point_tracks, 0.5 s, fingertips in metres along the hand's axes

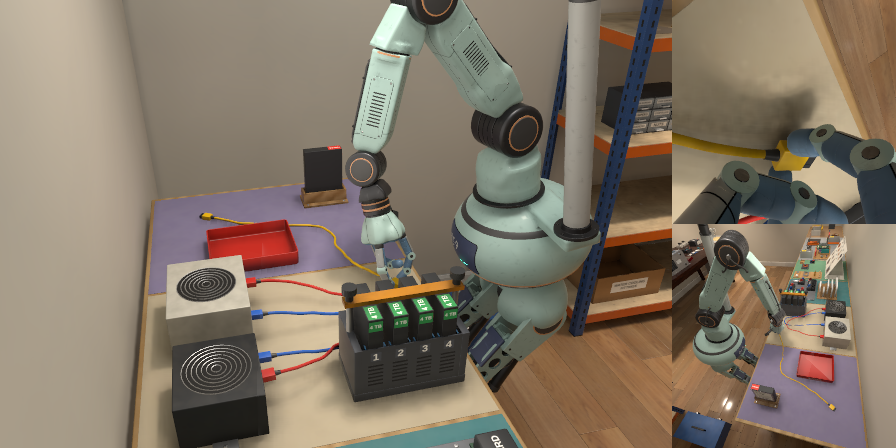R 125 118 1280, 25 94 22, 60 3 -80, 25, tips 0 29 102, 13 4 143, -18 7 145. Base. Camera 757, -2 -87 -49
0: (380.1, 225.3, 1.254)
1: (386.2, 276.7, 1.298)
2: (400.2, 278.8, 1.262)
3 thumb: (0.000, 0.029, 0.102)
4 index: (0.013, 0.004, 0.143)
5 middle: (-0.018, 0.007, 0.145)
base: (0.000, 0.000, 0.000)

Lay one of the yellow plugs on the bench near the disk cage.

0: (381.3, 229.3, 1.256)
1: (389.6, 281.0, 1.294)
2: (399.0, 282.4, 1.269)
3 thumb: (0.000, 0.028, 0.103)
4 index: (0.010, 0.005, 0.141)
5 middle: (-0.015, 0.008, 0.142)
